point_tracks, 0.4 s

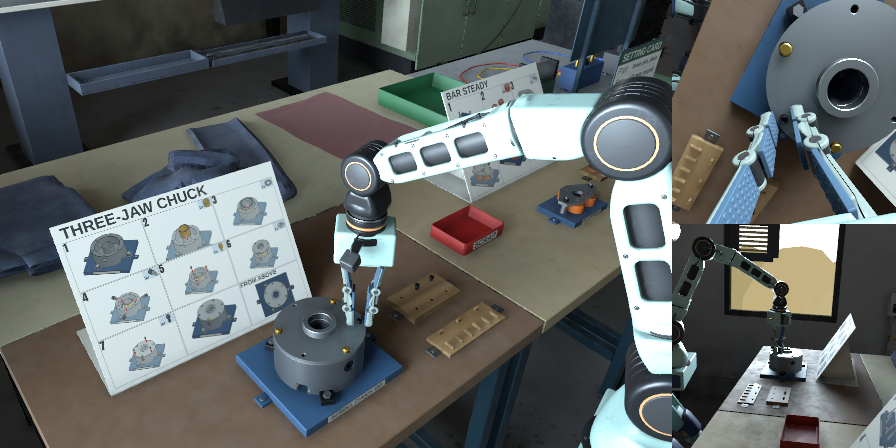R 41 152 1007, -3 84 55, -100 -6 3, 18. Camera 805, 3 -83 -55
0: (362.9, 255.1, 0.942)
1: (370.0, 312.1, 1.006)
2: (348.0, 310.7, 1.008)

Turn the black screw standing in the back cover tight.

0: (362.8, 255.3, 0.942)
1: (365.6, 306.1, 1.020)
2: (352.3, 317.3, 0.994)
